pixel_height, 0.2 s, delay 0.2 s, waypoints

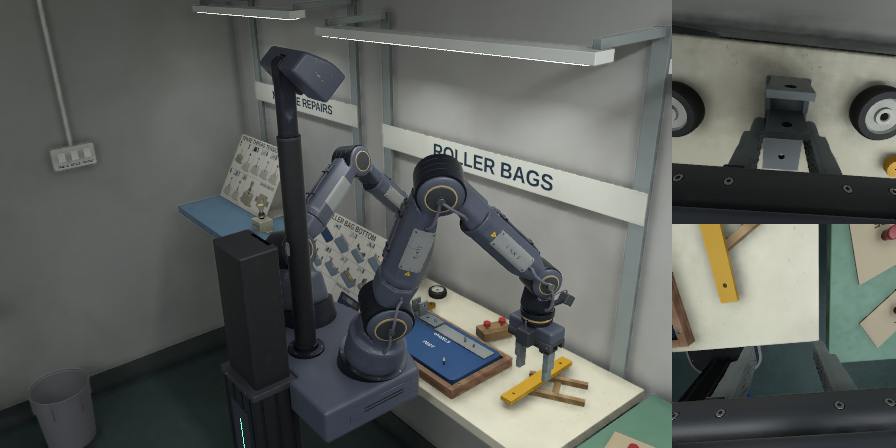R 382 848 1167, 0 100 0, 57 0 -82, 58. L 198 994 1903, 0 100 0, 58 0 -81, 39. Base. Camera 1030, -2 38 92, 100 6 0

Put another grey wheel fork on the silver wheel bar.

R532367182500500500500 L421276072500534500489 B500500500
